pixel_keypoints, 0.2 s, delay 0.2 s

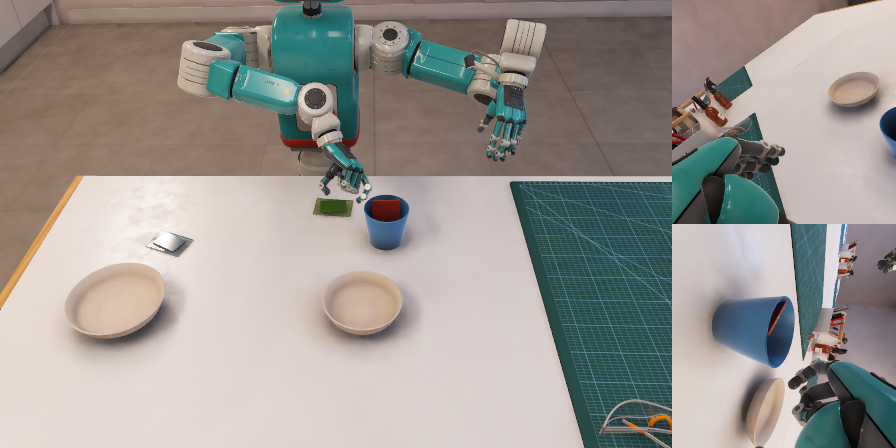R 10 -41 991, -22 97 9, 91 24 -33, 31, tips 10 3 72, 10 59 73, 4 29 49, -6 27 43, -14 26 39. L 241 -133 958, -31 74 60, -5 -64 76, 63, tips 10 8 81, 14 -69 82, 3 -70 83, -8 -70 80, -19 -69 68. Camera 1501, -3 -76 -65

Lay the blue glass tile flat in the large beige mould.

R476362465447453509469475494t500500500i500500500m500500500r500500500l500500500 L686276500
